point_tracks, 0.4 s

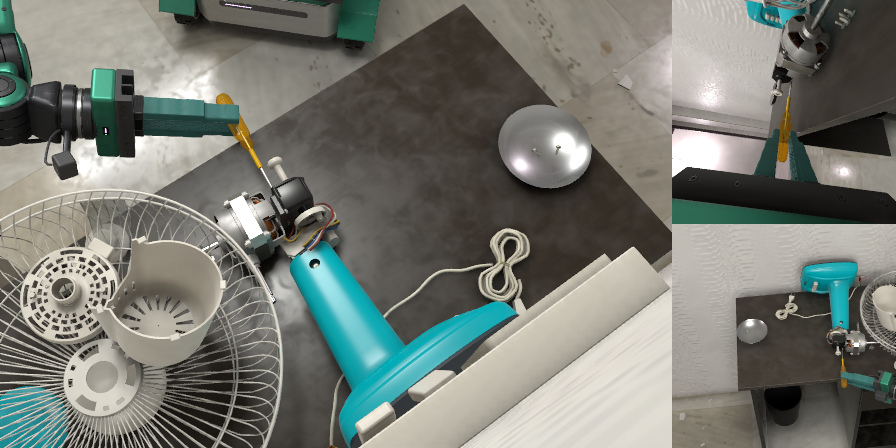R -139 -134 977, 98 2 22, -21 44 87, 17. Camera 901, 0 -35 -94
0: (131.9, 115.0, 0.950)
1: (229.1, 111.3, 0.960)
2: (226.7, 127.4, 0.993)

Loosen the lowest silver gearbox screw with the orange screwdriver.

0: (130.5, 120.9, 0.957)
1: (226.3, 116.3, 0.964)
2: (226.0, 127.9, 0.989)
